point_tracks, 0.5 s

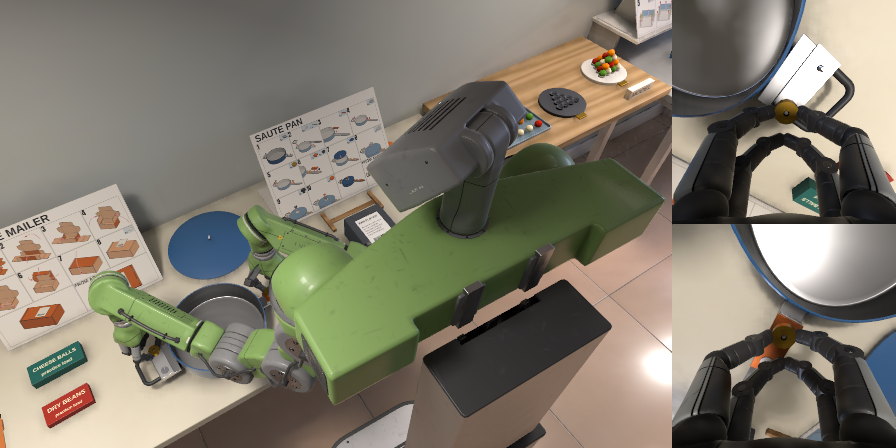R -168 164 1375, 4 64 77, -91 -29 29, 18, tips 19 -17 145, 18 18 145, -18 5 145, -18 -4 146. L -466 305 1276, 4 64 77, -31 74 -60, 19, tips 19 19 145, 18 -15 146, -18 -4 145, -18 5 145. Base. Camera 2041, -3 -64 -77
0: (265.3, 258.1, 1.283)
1: (278.2, 286.8, 1.370)
2: (265.6, 282.1, 1.381)
3: (0.019, -0.017, 0.145)
4: (0.018, 0.018, 0.145)
5: (-0.018, 0.005, 0.145)
6: (-0.018, -0.004, 0.146)
10: (129.8, 322.4, 1.183)
11: (142.2, 353.2, 1.264)
12: (150.4, 339.4, 1.287)
13: (0.019, 0.019, 0.145)
14: (0.018, -0.015, 0.146)
15: (-0.018, -0.004, 0.145)
16: (-0.018, 0.005, 0.145)
base: (0.000, 0.000, 0.000)

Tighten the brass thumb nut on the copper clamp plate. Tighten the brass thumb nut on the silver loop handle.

0: (266.3, 258.3, 1.281)
1: (276.2, 286.9, 1.369)
2: (269.4, 282.7, 1.378)
3: (0.019, 0.013, 0.128)
4: (0.018, -0.024, 0.119)
5: (-0.018, -0.034, 0.113)
6: (-0.018, 0.038, 0.111)
10: (130.6, 321.1, 1.184)
11: (143.7, 348.9, 1.270)
12: (150.1, 341.1, 1.283)
13: (0.019, -0.009, 0.130)
14: (0.018, 0.027, 0.117)
15: (-0.018, 0.035, 0.113)
16: (-0.018, -0.035, 0.113)
